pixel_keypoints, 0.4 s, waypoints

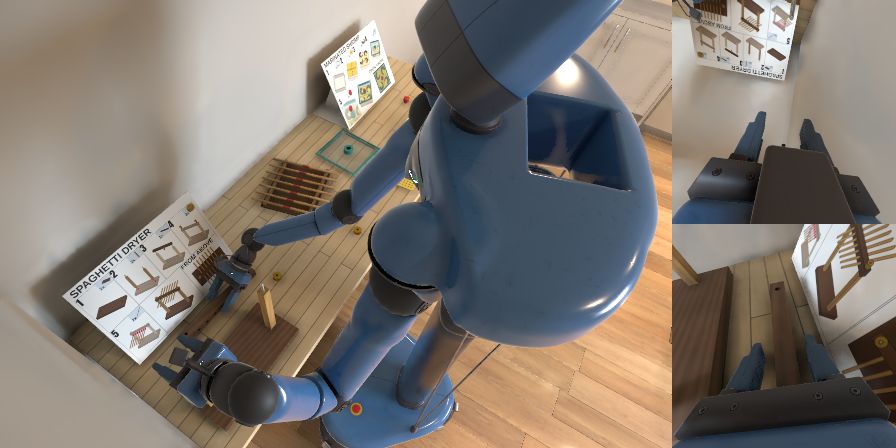R -364 241 1302, -51 86 7, -80 -50 33, 56. L -295 240 766, -77 -8 63, -51 67 -54, 50. Base. Camera 1234, 4 -59 -81

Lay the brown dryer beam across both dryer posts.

R401565500386619505379609495 B500500500
